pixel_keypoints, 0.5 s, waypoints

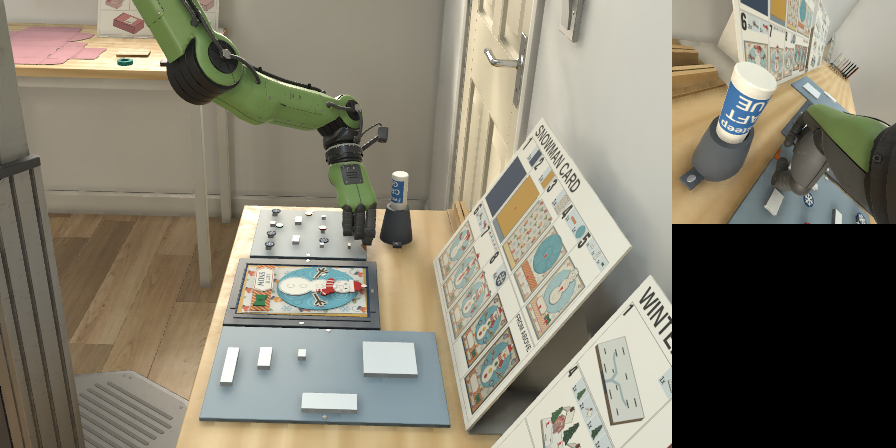R 44 30 1355, 1 92 40, 22 39 -90, 10, tips 18 29 106, 18 65 108, 6 43 74, -10 40 66. Base. Camera 645, 2 -89 -45

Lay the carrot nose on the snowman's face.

R528443502524533501527543504t500500500i500500500m500500499r500500499 B500500500
